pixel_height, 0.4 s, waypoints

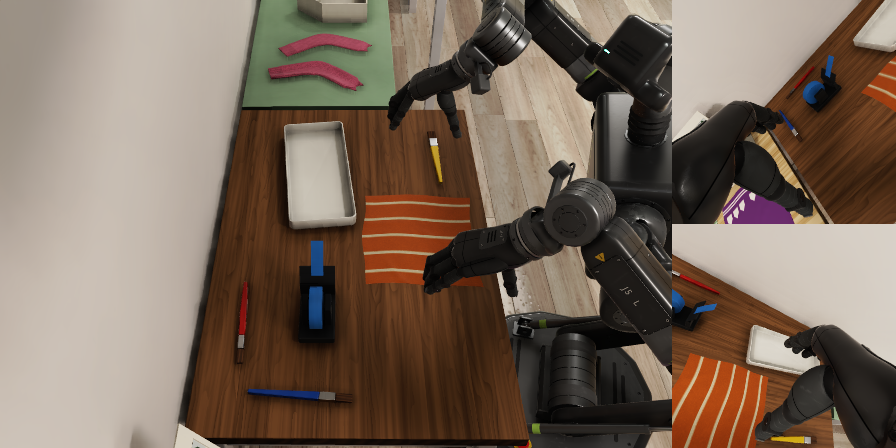R 155 764 942, 0 100 0, -97 0 26, 96, tips 15 -12 123, 21 106 124, 4 106 125, -13 107 122, -28 104 102. L 193 772 589, 0 100 0, 97 0 -26, 96, tips 15 12 123, 21 -106 124, 4 -106 125, -13 -107 122, -28 -104 102. Base. Camera 1078, -1 74 68, 100 1 0

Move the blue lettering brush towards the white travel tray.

R424126313500500500500 L472281306500500500500 B455570507
